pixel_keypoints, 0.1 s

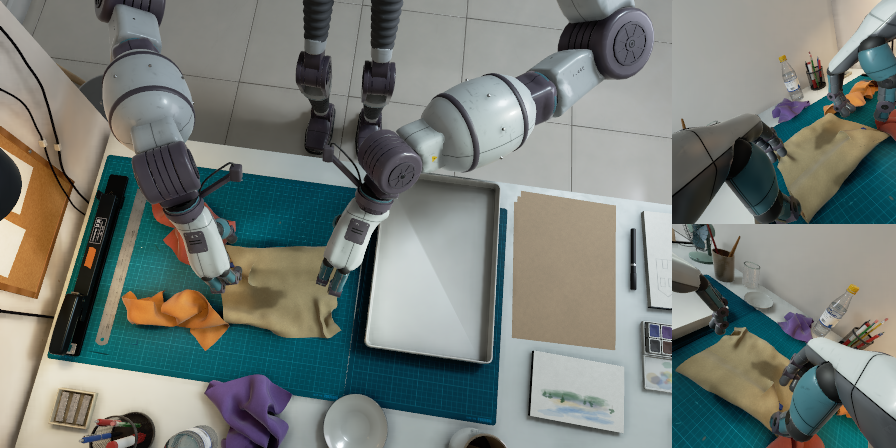R -205 60 971, 12 12 99, 7 99 -13, 45, tips 21 26 153, 30 90 154, 6 91 154. L -4 67 970, -18 32 93, 27 -89 36, 70, tips 21 -13 153, 30 -103 155, 5 -104 154. Base. Camera 1038, 1 -29 -96

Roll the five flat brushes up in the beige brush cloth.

R379528521405519519405571511t500496500i500504500m500504500 L504521518494514515486582513t500503500i500498500m500498500 B500500500
